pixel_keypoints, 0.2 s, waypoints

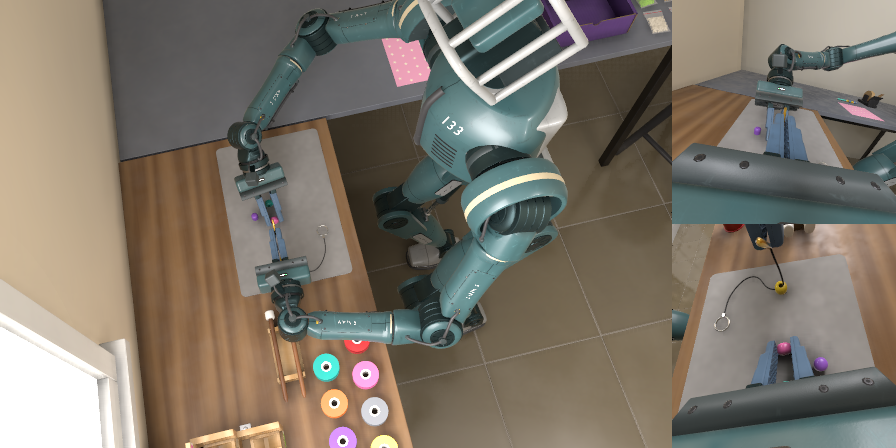R -146 -13 1579, 28 88 38, -93 34 -12, 19. L -132 24 1469, -21 -87 44, 98 -21 5, 3. Base. Camera 1444, -4 -41 -91

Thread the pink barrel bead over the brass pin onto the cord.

R421421500441488499434492501 L449590500443513500435517500
